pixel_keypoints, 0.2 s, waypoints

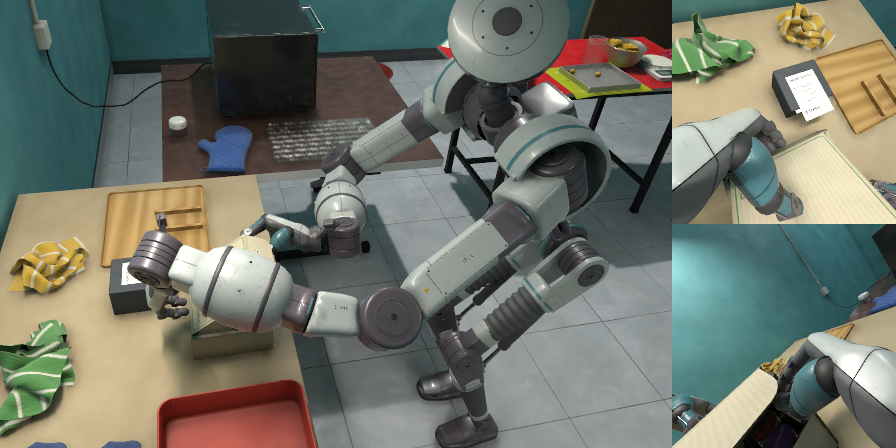R -225 68 1422, -79 54 -30, -61 -64 46, 4, tips 22 43 154, 30 68 155, 6 68 153. L -311 157 1310, 53 23 82, 78 -51 -36, 87, tips 21 -4 153, 30 -111 155, 6 -112 154. Base. Camera 1047, 5 -79 -62

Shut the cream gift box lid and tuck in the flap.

R447499499411546498403533501t500499500i500501500m500501500 L321592502378588503347619501t500500500i500500500m500500500 B500500500
